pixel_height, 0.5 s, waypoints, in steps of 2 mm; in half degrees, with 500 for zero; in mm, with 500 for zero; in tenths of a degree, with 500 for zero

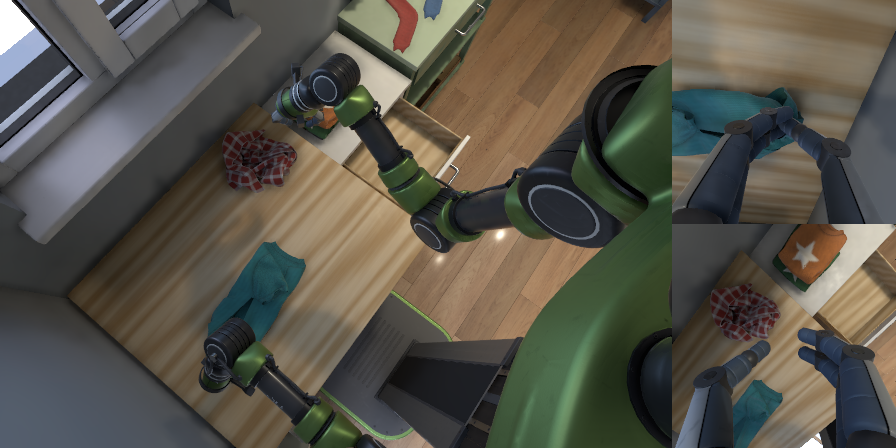R -62 865 512, -4 97 25, 99 0 17, 30, tips 0 -24 146, 12 23 147, -12 23 147. L -219 1058 -50, 0 100 0, -58 0 -82, 0, tips 0 3 145, 12 1 146, -12 -5 148. Base. Camera 1918, 3 96 28, 100 -3 0

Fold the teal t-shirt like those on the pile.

R298119526500500500499t500500500i500501499m500500500 L234382415500506500500t500476484i500519489m500523487 B500500500
